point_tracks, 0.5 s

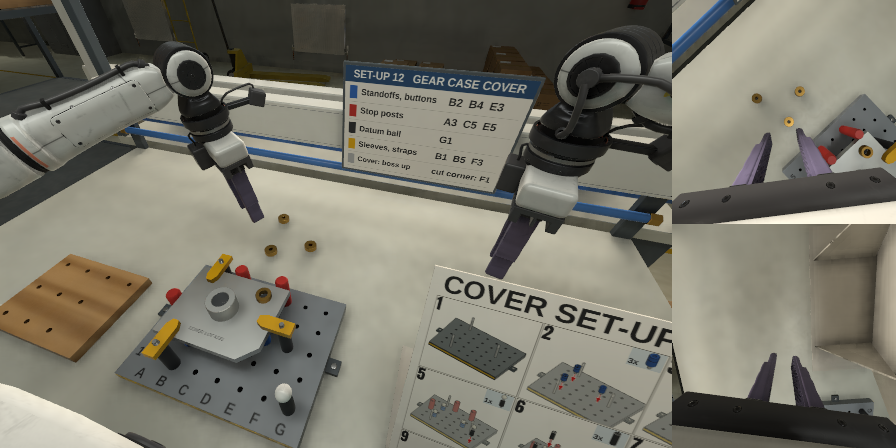R 242 54 434, 0 74 67, -51 58 -63, 27. L -170 -32 582, 14 68 72, 60 52 -61, 45. Base. Camera 500, 0 -74 -67
0: (534.8, 194.2, 0.354)
1: (500.5, 249.3, 0.449)
2: (495.4, 270.4, 0.419)
10: (224.5, 155.7, 0.496)
11: (256.4, 215.0, 0.562)
12: (242.6, 199.0, 0.602)
base: (0.000, 0.000, 0.000)

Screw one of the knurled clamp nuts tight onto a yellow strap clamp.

0: (535.2, 193.9, 0.353)
1: (500.7, 249.2, 0.449)
2: (495.7, 270.3, 0.419)
10: (268.3, 147.5, 0.601)
11: (287.9, 198.7, 0.670)
12: (266.0, 190.2, 0.695)
